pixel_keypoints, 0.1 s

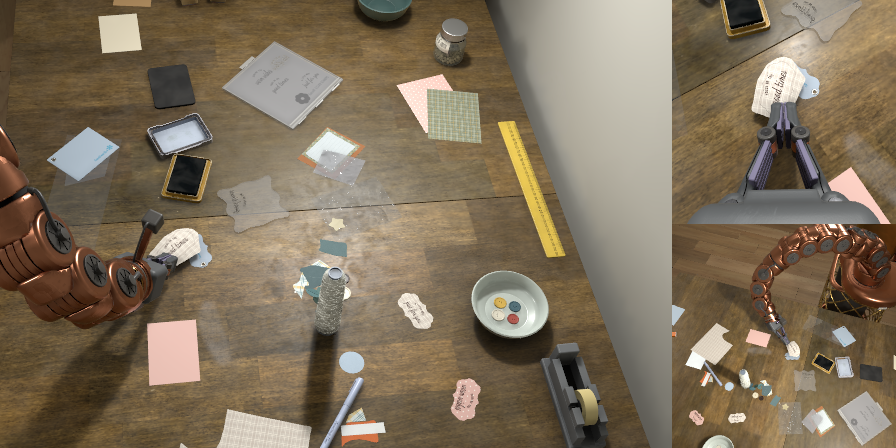R -266 62 1419, 21 -15 97, 93 34 -15, 0. Camera 1234, 9 -59 -80

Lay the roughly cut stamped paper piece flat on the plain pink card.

R298581500326555500335560500
